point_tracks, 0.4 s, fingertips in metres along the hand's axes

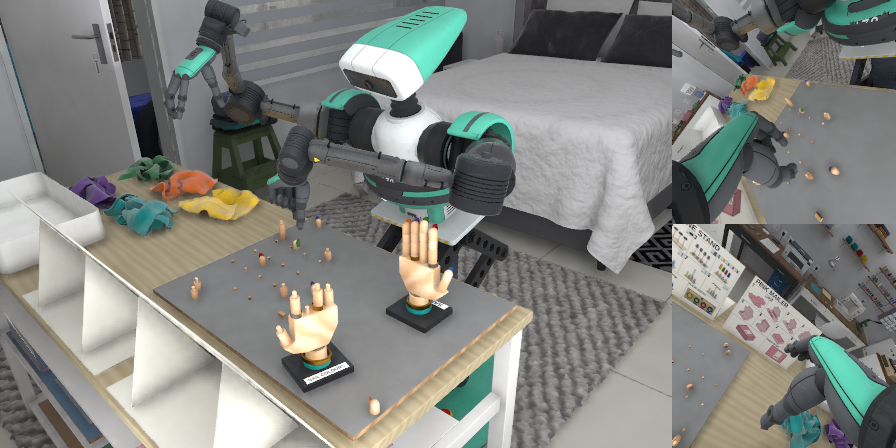R -316 -269 1325, 5 90 44, -72 34 -60, 96, tips 15 -12 123, 21 106 124, 4 106 125, -13 107 122, -28 104 102. L -82 -12 1216, 2 89 46, 27 44 -86, 17, tips 15 -24 124, 15 -70 126, 7 -44 74, -10 -40 66, -21 -39 59. Base. Camera 1512, -6 -90 -44
0: (190.4, 54.0, 1.272)
1: (219.9, 101.8, 1.360)
2: (176.6, 112.7, 1.290)
3 thumb: (0.015, -0.012, 0.123)
4 index: (0.021, 0.106, 0.124)
5 middle: (0.004, 0.106, 0.125)
6 ring: (-0.013, 0.107, 0.122)
7 little: (-0.028, 0.104, 0.102)
10: (293.8, 164.6, 1.160)
11: (298.5, 221.1, 1.200)
12: (294.8, 213.6, 1.232)
13 thumb: (0.015, -0.024, 0.124)
14 index: (0.015, -0.070, 0.126)
15 middle: (0.007, -0.044, 0.074)
16 ring: (-0.010, -0.040, 0.066)
17 little: (-0.021, -0.039, 0.059)
base: (0.000, 0.000, 0.000)

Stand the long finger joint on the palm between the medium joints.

0: (190.4, 53.9, 1.272)
1: (220.0, 101.7, 1.360)
2: (176.7, 112.6, 1.290)
10: (284.0, 155.7, 1.256)
11: (288.5, 208.1, 1.296)
12: (287.7, 201.2, 1.328)
13 thumb: (0.015, -0.025, 0.125)
14 index: (0.015, -0.069, 0.126)
16 ring: (-0.010, -0.041, 0.066)
